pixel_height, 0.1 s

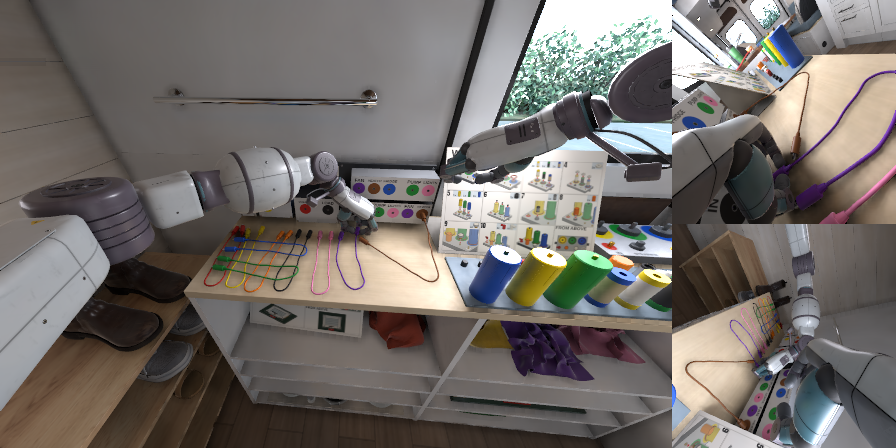R 278 201 446, 6 77 64, -100 1 8, 14, tips 24 34 133, 26 82 135, 9 54 93. L 71 454 587, 4 98 17, -98 1 18, 2, tips 24 -41 133, 27 -72 135, 9 -54 92. Base. Head 0 35. Camera 454, 0 58 81, 100 0 0

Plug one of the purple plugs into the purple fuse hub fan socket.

R465179253500500500501t500500500i500500500m500500501 L356232000501500500498t501495498i501504498m500501497 B500500500
